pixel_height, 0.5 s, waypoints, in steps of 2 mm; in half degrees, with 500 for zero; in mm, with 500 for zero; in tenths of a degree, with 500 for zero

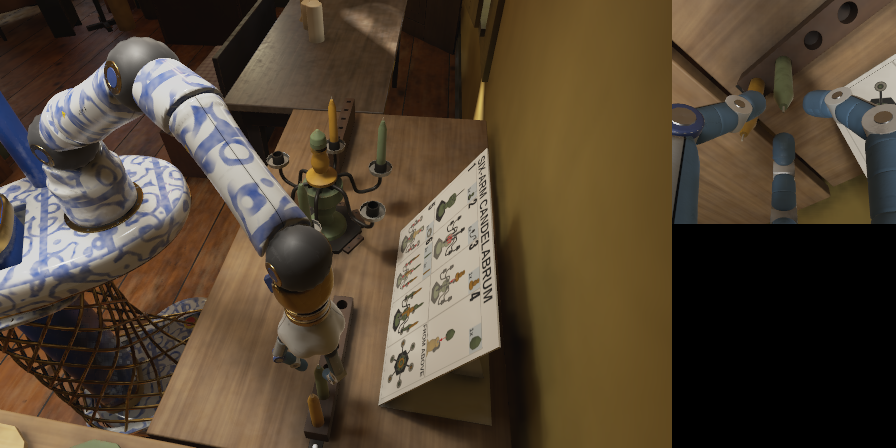R -61 632 312, 0 100 1, 98 0 18, 32, tips 0 -24 147, 21 12 146, -21 12 147. Base. Camera 1551, -4 72 69, 100 5 0

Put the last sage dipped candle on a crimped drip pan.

R319377428500500500501t500500500i500500500m500500500
